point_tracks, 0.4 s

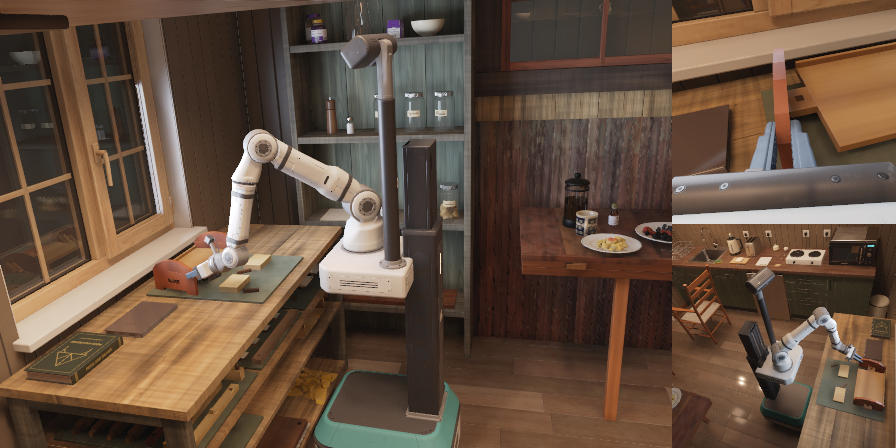R -506 177 2005, -78 32 53, 45 -30 84, 14. Base. Camera 839, -7 -95 -31
0: (213.8, 263.8, 1.941)
1: (187.6, 275.1, 1.991)
2: (194.0, 271.6, 2.019)
base: (0.000, 0.000, 0.000)

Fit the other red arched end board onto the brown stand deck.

0: (220.6, 259.5, 1.975)
1: (193.7, 272.1, 2.016)
2: (196.8, 270.0, 2.034)
